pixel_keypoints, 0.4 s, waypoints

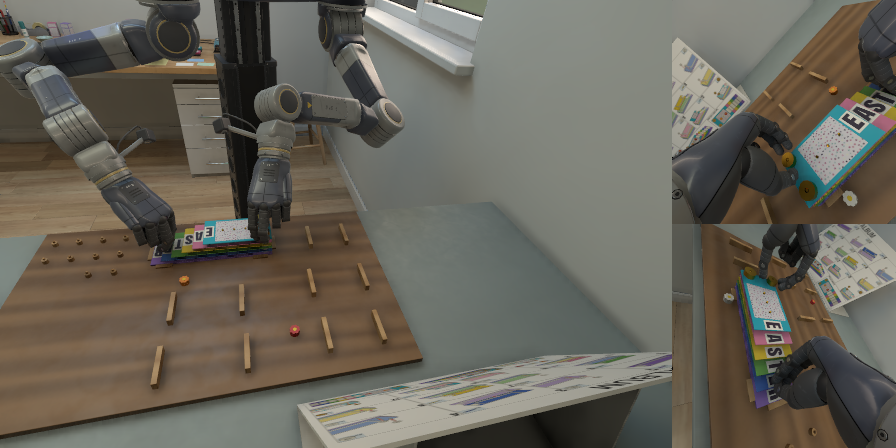R -339 37 678, -7 78 62, 88 33 -33, 0, tips 15 40 124, 24 48 124, 6 49 125, -10 41 60, -21 40 55. L -143 9 681, -9 79 61, 2 -61 79, 27, tips 15 -26 125, 24 -67 126, 6 -67 125, -10 -41 66, -21 -40 59. Base. Camera 1311, 8 -78 -62

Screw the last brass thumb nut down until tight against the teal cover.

R312453505324526505331531505t500503498i500500500m500499499r500500500l500500500 L423428501428498499426517506t500500500i500500500m500500500r500500499l500501500 B500500500
